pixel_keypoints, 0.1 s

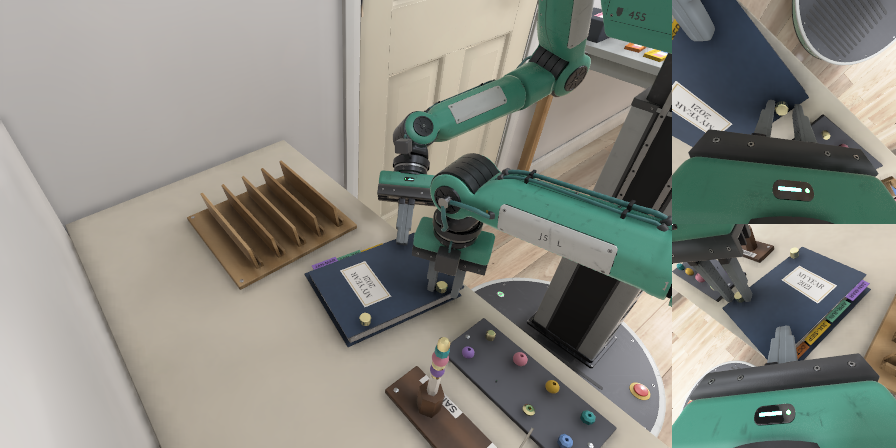R 122 26 824, -15 96 -22, -98 -12 16, 0. L 179 103 741, 3 74 68, 92 25 -31, 27. Base. Camera 617, -2 -74 -67

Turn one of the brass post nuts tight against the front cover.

R572430502570522503559520503 L617512501620596500592584500 B500500500
